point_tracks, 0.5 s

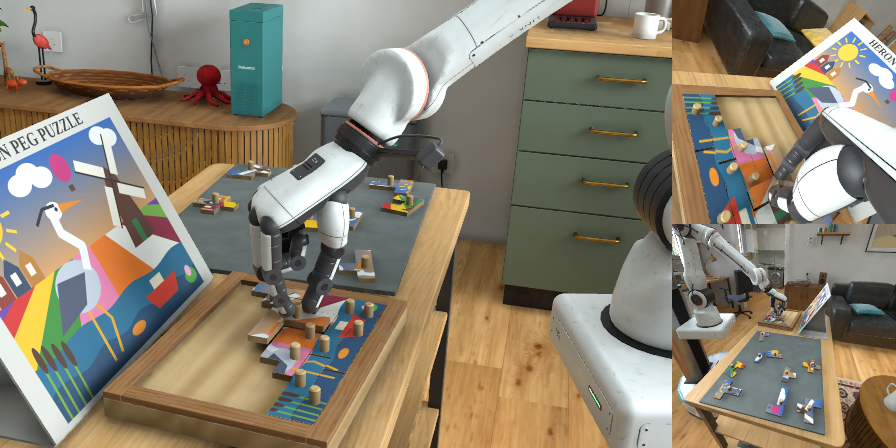R -47 94 1047, -4 93 36, -93 10 -35, 0, tips 22 52 177, 23 81 179, 9 62 96, -14 59 85, -30 57 77. Base. Camera 1301, 3 -93 -37
0: (299.0, 207.5, 1.003)
1: (304.5, 298.2, 1.050)
2: (289.0, 300.3, 1.043)
3: (0.022, 0.052, 0.177)
4: (0.023, 0.081, 0.179)
5: (0.009, 0.062, 0.096)
6: (-0.014, 0.059, 0.085)
7: (-0.030, 0.057, 0.077)
base: (0.000, 0.000, 0.000)

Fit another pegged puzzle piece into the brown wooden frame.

0: (298.8, 207.1, 1.005)
1: (304.1, 297.6, 1.052)
2: (288.7, 299.7, 1.045)
3: (0.022, 0.056, 0.175)
4: (0.024, 0.076, 0.177)
6: (-0.015, 0.059, 0.085)
7: (-0.030, 0.057, 0.078)
